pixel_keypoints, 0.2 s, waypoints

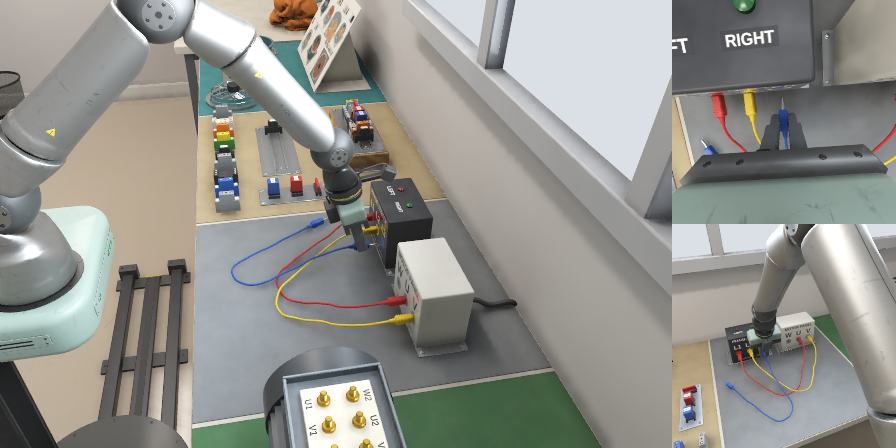R 49 36 1114, 25 75 62, 18 59 -79, 12. Base. Camera 753, 0 -80 -60

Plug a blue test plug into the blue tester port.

R512455500525519496527529505 B500500500
